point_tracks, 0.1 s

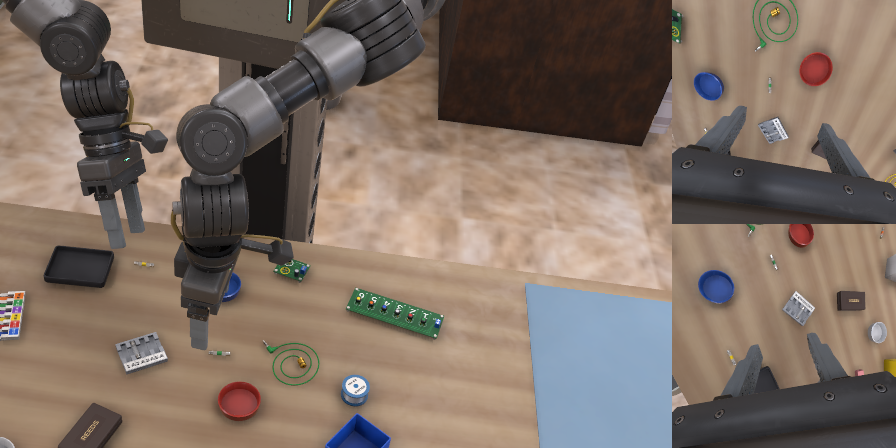R -302 12 1247, 14 94 30, -20 33 -92, 56. L -168 117 1154, -13 66 74, -20 71 -67, 88. Camera 1033, 9 -72 -68
0: (107.8, 150.6, 1.211)
1: (136.7, 222.4, 1.283)
2: (114.5, 240.1, 1.212)
10: (211.6, 253.3, 1.065)
11: (197.5, 343.0, 1.117)
12: (221.2, 280.0, 1.190)

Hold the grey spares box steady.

0: (106.5, 176.4, 1.218)
1: (142.1, 250.1, 1.272)
2: (109.2, 264.8, 1.215)
10: (187.9, 264.2, 1.081)
11: (163.5, 346.1, 1.138)
12: (209.1, 293.3, 1.204)
